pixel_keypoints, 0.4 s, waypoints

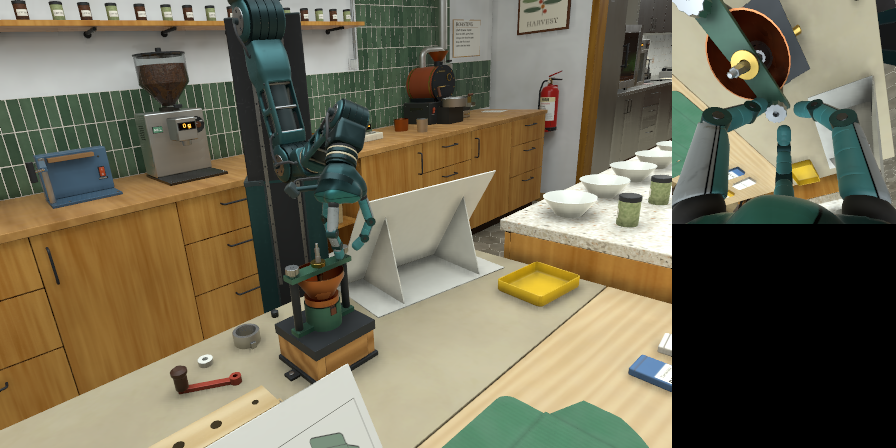R 18 40 864, 8 95 32, 37 -32 87, 33, tips 0 -31 155, 19 11 152, -18 11 152. Base. Camera 1334, -8 -94 -32

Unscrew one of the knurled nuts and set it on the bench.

R506446470506544475516531470t500510497i500500500m499500500 B500500502
